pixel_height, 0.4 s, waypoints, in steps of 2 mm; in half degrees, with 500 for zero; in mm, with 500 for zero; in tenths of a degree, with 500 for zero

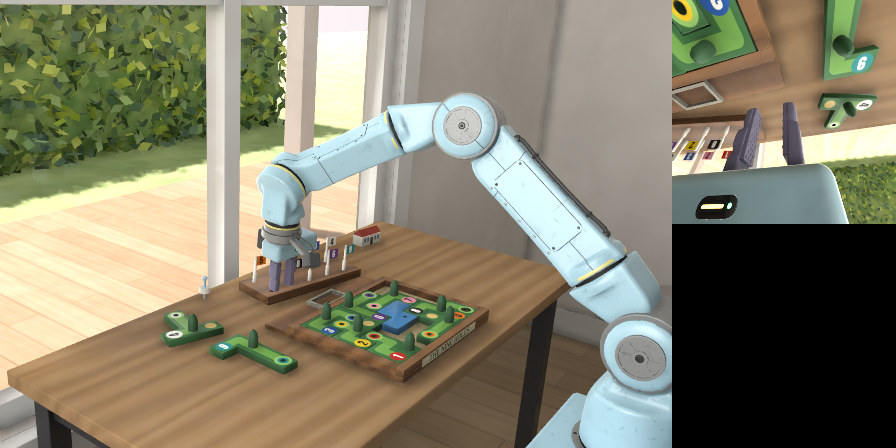R -81 523 1232, -7 100 6, -63 0 -78, 26. Base. Camera 1407, 2 31 95, 100 -5 0

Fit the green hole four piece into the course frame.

R188303425513510514500 B500500500
